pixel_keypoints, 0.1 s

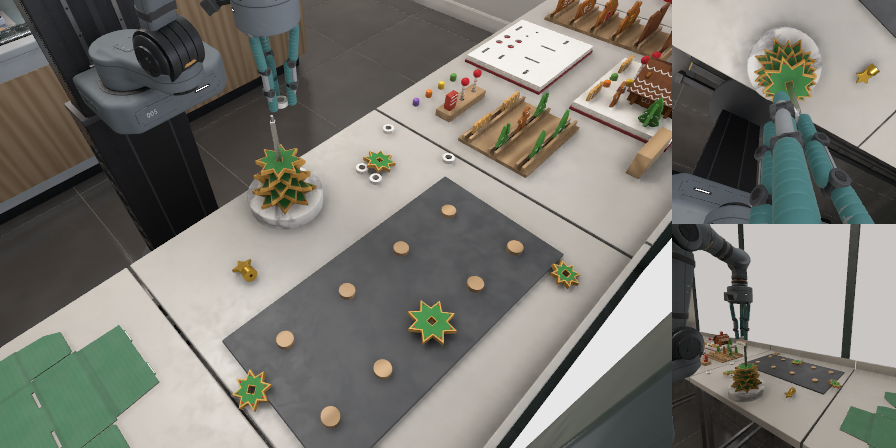R -98 -222 803, 4 63 77, 49 66 -57, 25. Base. Camera 725, -3 -64 -77

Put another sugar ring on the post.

R433214499438303497448320500 B500500500
